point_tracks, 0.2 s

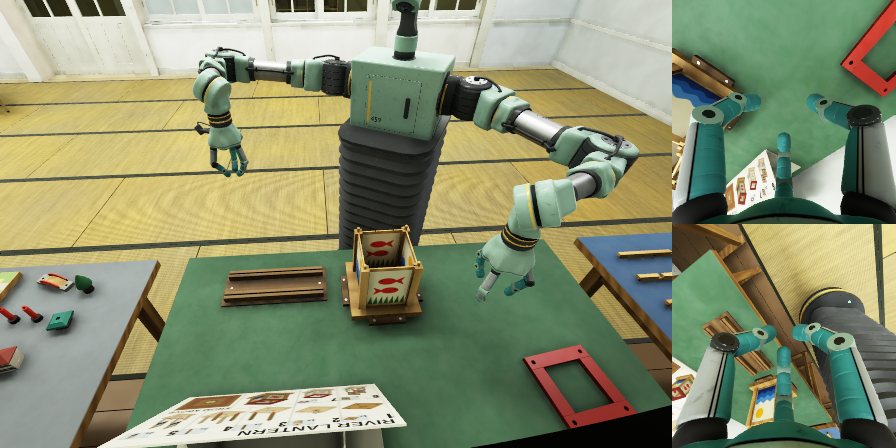R -310 -162 941, 1 74 67, 81 -40 43, 22, tips 0 -19 147, 17 9 146, -16 9 146. L 347 140 695, 1 73 69, 96 20 -22, 59, tips 0 37 146, 32 -19 146, -32 -18 146. Base. Camera 763, 0 -74 -67
0: (223.0, 132.5, 0.860)
1: (226.1, 171.9, 0.932)
2: (239.3, 167.4, 0.950)
3: (0.000, -0.019, 0.147)
4: (0.017, 0.009, 0.146)
5: (-0.016, 0.009, 0.146)
10: (510.1, 249.7, 0.613)
11: (508.8, 289.7, 0.687)
12: (471.3, 281.2, 0.704)
13: (0.000, 0.037, 0.146)
14: (0.032, -0.019, 0.146)
15: (-0.032, -0.018, 0.146)
base: (0.000, 0.000, 0.000)

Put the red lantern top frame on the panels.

0: (222.9, 132.5, 0.860)
1: (226.0, 171.9, 0.932)
2: (239.3, 167.4, 0.950)
4: (0.018, 0.010, 0.147)
5: (-0.017, 0.009, 0.146)
10: (543.7, 263.8, 0.613)
11: (538.6, 301.7, 0.688)
12: (500.6, 294.6, 0.702)
15: (-0.032, -0.019, 0.146)
